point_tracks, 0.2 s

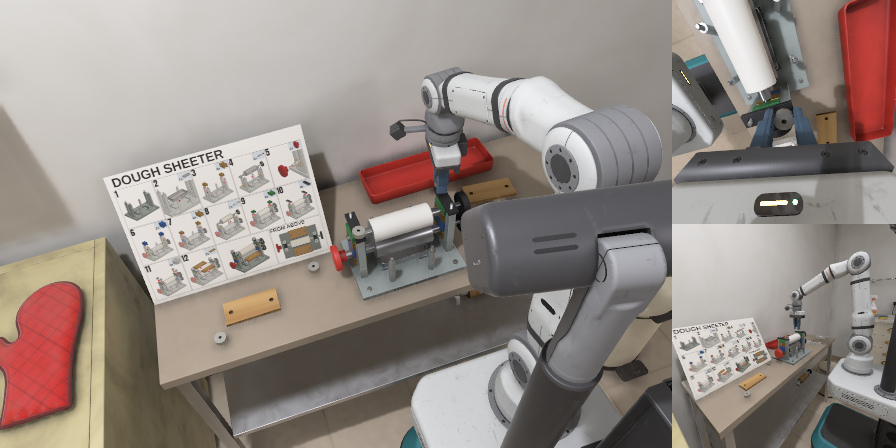R 217 -87 1060, 11 65 75, -6 -75 66, 25. Base. Camera 1697, -10 -65 -75
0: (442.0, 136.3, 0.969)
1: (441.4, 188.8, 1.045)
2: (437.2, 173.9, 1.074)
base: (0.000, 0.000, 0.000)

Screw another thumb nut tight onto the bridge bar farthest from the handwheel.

0: (441.7, 137.7, 0.973)
1: (439.6, 185.8, 1.056)
2: (437.7, 179.1, 1.070)
